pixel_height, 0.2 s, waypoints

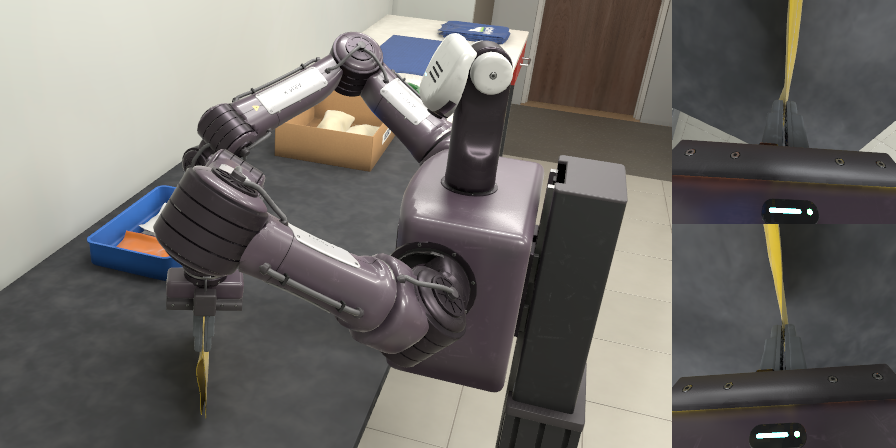R -201 700 1171, -5 100 -1, -99 -5 -14, 2. L -167 699 950, -6 100 -1, 99 6 14, 2. Base. Camera 845, 3 45 89, 100 -6 0

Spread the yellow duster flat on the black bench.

R168269144499493502498 L177341145500493502498 B500500500
